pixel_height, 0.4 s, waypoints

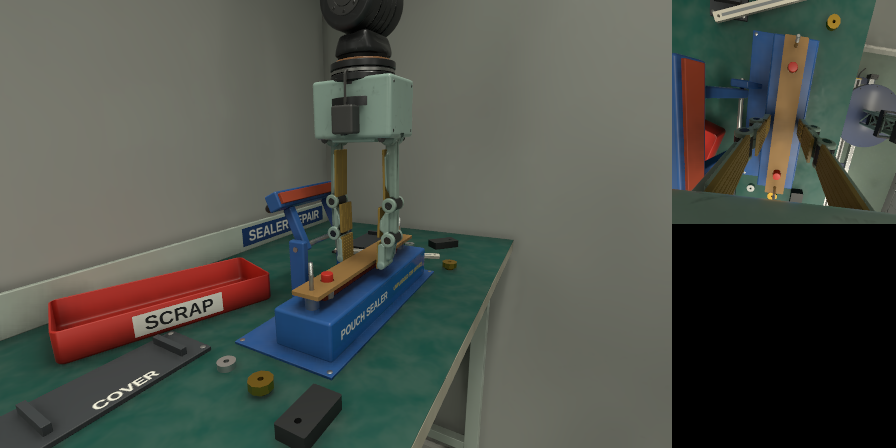R 39 163 531, 0 100 0, 85 0 -52, 54. Camera 257, -1 23 97, 100 3 0

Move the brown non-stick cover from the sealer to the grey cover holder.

R363247094500500500460
